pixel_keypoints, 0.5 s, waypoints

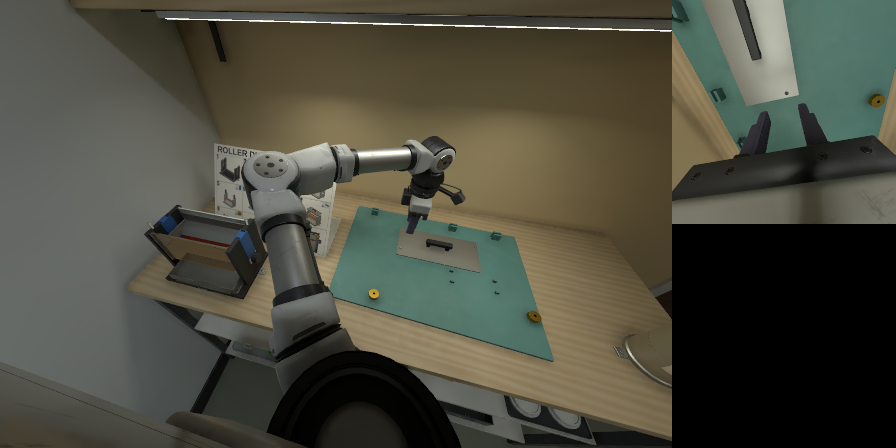R 222 0 664, 0 69 72, -27 69 -67, 40. Base. Head 14 46. Camera 605, 0 -69 -72

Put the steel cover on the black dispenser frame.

R623468550607501542608522545 B500500500
